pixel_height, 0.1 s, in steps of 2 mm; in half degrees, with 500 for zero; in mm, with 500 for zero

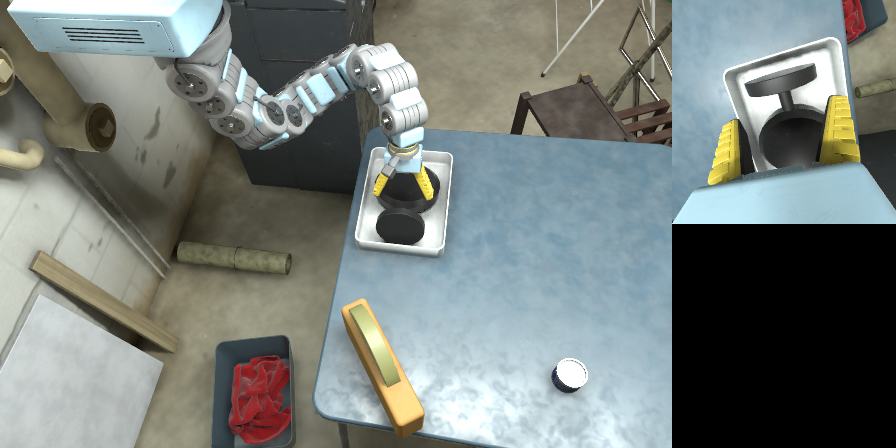R 41 1049 714, -3 96 -26, -98 2 19, 92. Camera 1888, -10 85 52, 99 11 0

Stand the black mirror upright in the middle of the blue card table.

R401205404500500499460
